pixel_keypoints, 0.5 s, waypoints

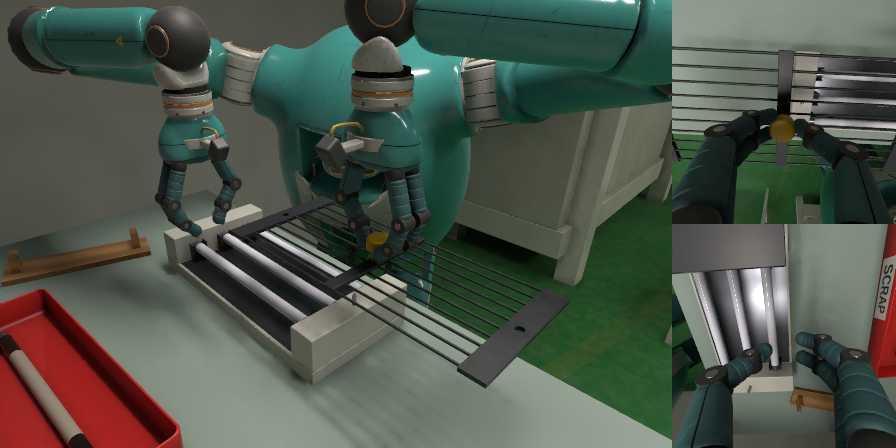R -184 -7 645, 0 90 44, -73 31 -62, 25, tips 0 -21 145, 12 21 146, -12 20 146. L 45 18 507, 1 90 43, -69 -30 66, 17, tips 0 18 145, 12 -15 146, -12 -17 146. Base. Camera 406, 1 -90 -44

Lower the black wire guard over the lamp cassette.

R265366480298487479268499483t500500500i500499500m500500500 L469365675464497648476506671t500477489i500515494m500522490 B500500500
